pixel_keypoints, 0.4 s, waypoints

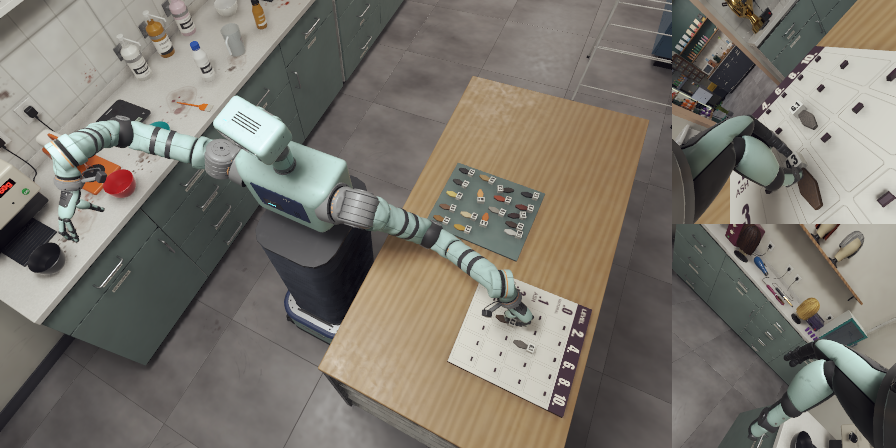R -658 -1 1106, 12 50 86, -48 79 -39, 81, tips 13 -10 103, 18 89 104, 3 90 105. L 540 297 1265, 6 49 87, -88 -38 28, 10, tips 13 -21 104, 13 -51 106, 5 -37 53. Base. Camera 2213, -12 -50 -86

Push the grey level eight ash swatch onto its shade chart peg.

R222461500266476500239521500 L691619486670633489685644485t500510500i499486500m500501506 B500500500
